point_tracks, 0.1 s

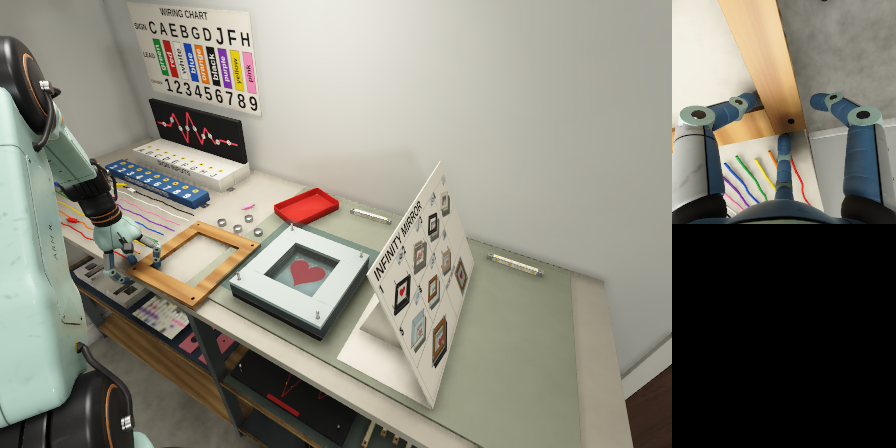R -502 109 803, 7 79 60, -96 21 -17, 66, tips 0 -43 146, 36 21 147, -32 19 145. Base. Camera 1445, 3 -79 -61
0: (113.9, 228.9, 0.730)
1: (154.9, 262.0, 0.810)
2: (118.8, 269.9, 0.796)
3: (0.000, -0.043, 0.146)
4: (0.036, 0.021, 0.147)
5: (-0.032, 0.019, 0.145)
base: (0.000, 0.000, 0.000)

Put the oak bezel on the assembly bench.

0: (113.0, 227.0, 0.728)
1: (156.1, 260.0, 0.808)
2: (116.2, 268.9, 0.792)
3: (0.000, -0.042, 0.146)
4: (0.037, 0.021, 0.146)
5: (-0.044, 0.025, 0.147)
